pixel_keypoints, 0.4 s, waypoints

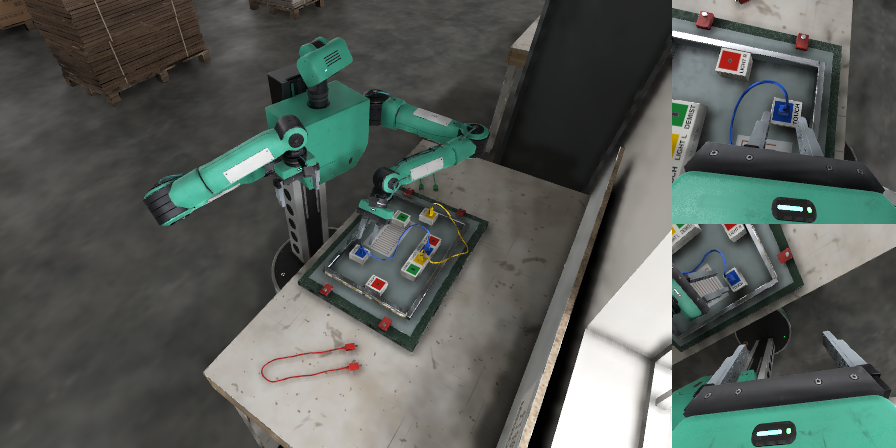R -109 -91 1140, 3 69 72, -79 46 -41, 110. L 100 48 1302, -30 91 27, -82 -40 41, 38. Base. Camera 1053, -3 -69 -72

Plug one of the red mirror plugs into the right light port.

R458404500 L547427452 B500500500
